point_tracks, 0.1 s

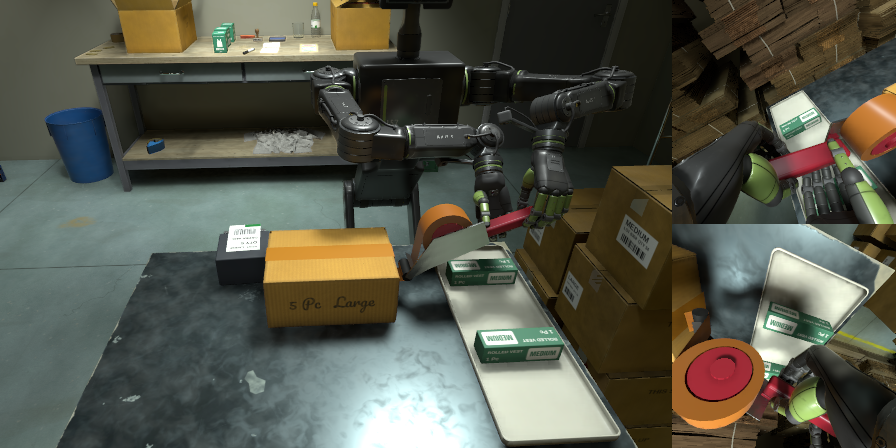R 316 12 965, -20 60 -78, 26 80 54, 16, tips 15 29 125, 21 61 126, 4 60 126, -12 58 120, -28 56 109. L 390 -14 948, -21 83 51, -7 -53 84, 28, tips 15 -23 124, 20 -65 125, 4 -66 125, -12 -62 122, -28 -64 109. Base. Camera 680, 0 -85 -53
0: (483.0, 196.9, 1.058)
1: (485.4, 221.6, 0.955)
2: (486.8, 235.3, 0.975)
3: (0.015, 0.029, 0.125)
4: (0.021, 0.061, 0.126)
5: (0.004, 0.060, 0.126)
6: (-0.012, 0.058, 0.120)
7: (-0.028, 0.056, 0.109)
10: (550.9, 163.6, 0.887)
11: (519.9, 210.1, 0.969)
12: (529.6, 222.4, 0.928)
13: (0.015, -0.023, 0.124)
14: (0.020, -0.065, 0.125)
15: (0.004, -0.066, 0.125)
16: (-0.012, -0.062, 0.122)
17: (-0.028, -0.064, 0.109)
base: (0.000, 0.000, 0.000)

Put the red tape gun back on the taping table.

0: (482.8, 196.1, 1.058)
1: (485.6, 223.6, 0.958)
2: (486.4, 231.6, 0.970)
3: (0.010, 0.056, 0.115)
4: (0.019, 0.041, 0.118)
5: (0.005, 0.051, 0.122)
6: (-0.012, 0.052, 0.118)
7: (-0.026, 0.053, 0.108)
10: (550.3, 164.7, 0.888)
11: (521.1, 212.8, 0.964)
12: (527.9, 221.5, 0.935)
13: (0.018, -0.053, 0.113)
14: (0.020, -0.049, 0.120)
15: (0.004, -0.059, 0.123)
16: (-0.012, -0.060, 0.121)
17: (-0.028, -0.065, 0.109)
